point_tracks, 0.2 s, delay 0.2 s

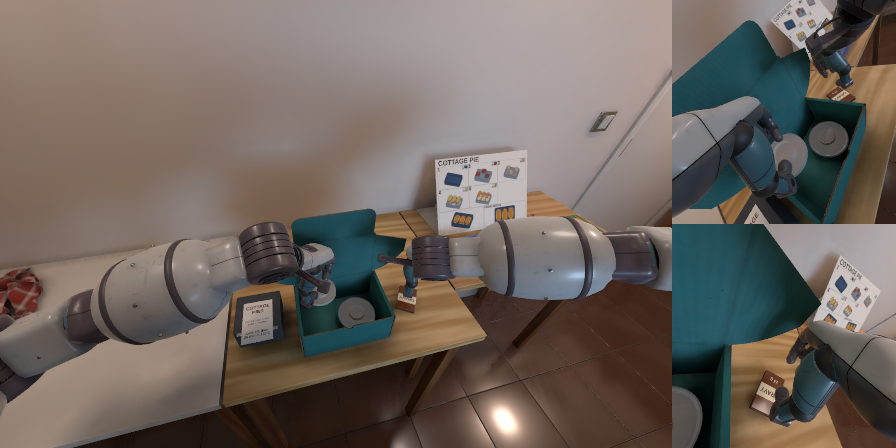R 215 167 740, 0 77 63, 34 -60 73, 29, tips 24 24 133, 24 92 135, 9 55 93. L -42 159 624, 1 78 63, -40 58 -71, 22, tips 24 -29 134, 26 -86 135, 8 -56 79. Base. Head -7 39. Camera 682, 0 -78 -63
0: (416.7, 251.2, 0.664)
1: (407.3, 286.5, 0.722)
2: (409.5, 273.7, 0.758)
3: (0.024, 0.024, 0.133)
4: (0.024, 0.092, 0.135)
5: (0.009, 0.055, 0.093)
10: (315.2, 253.2, 0.549)
11: (314.1, 294.1, 0.609)
12: (321.7, 281.0, 0.639)
13: (0.024, -0.029, 0.134)
14: (0.026, -0.086, 0.135)
15: (0.008, -0.056, 0.079)
base: (0.000, 0.000, 0.000)
head: (-0.122, 0.681)

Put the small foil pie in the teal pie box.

0: (416.6, 251.3, 0.664)
1: (407.3, 286.6, 0.722)
2: (409.5, 273.8, 0.758)
3: (0.024, 0.023, 0.133)
4: (0.024, 0.091, 0.135)
5: (0.009, 0.054, 0.092)
10: (316.9, 268.5, 0.584)
11: (317.0, 303.4, 0.650)
12: (321.6, 295.1, 0.669)
13: (0.025, -0.038, 0.131)
14: (0.027, -0.076, 0.131)
